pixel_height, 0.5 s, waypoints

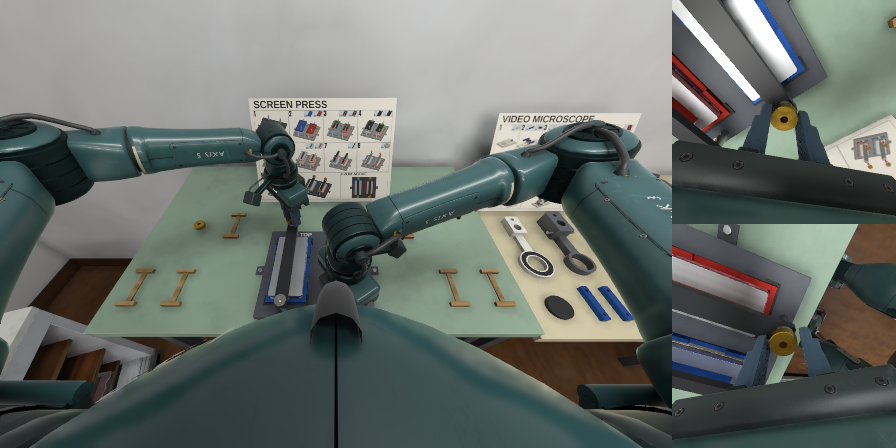R 18 433 174, 0 100 0, 55 0 -83, 36. L -113 431 383, 0 100 1, -67 0 75, 29. Base. Head 0 50. Camera 522, 0 77 64, 100 0 0

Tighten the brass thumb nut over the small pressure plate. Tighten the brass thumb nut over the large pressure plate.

R344296091500407500500 L291217091500451500515 B500500500 E499500
